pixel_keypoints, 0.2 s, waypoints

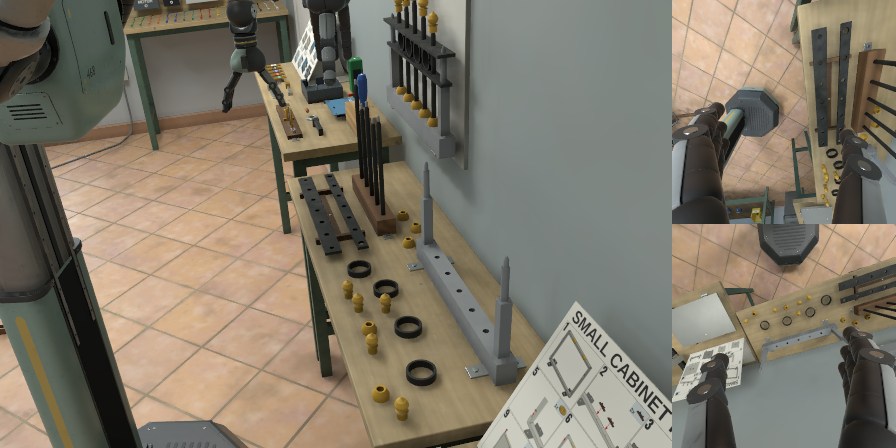R -6 -265 1061, 8 88 48, 4 -48 88, 126, tips 0 -75 145, 23 74 147, 0 74 147, -23 74 147. L -218 -321 1723, 9 91 40, 99 -5 -10, 126, tips 0 76 145, 23 -74 147, 0 -74 147, -23 -74 147. Base. Camera 1618, -8 -87 -48

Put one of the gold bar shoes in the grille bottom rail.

R489147500493277500497242500 L415268495448333496393338494
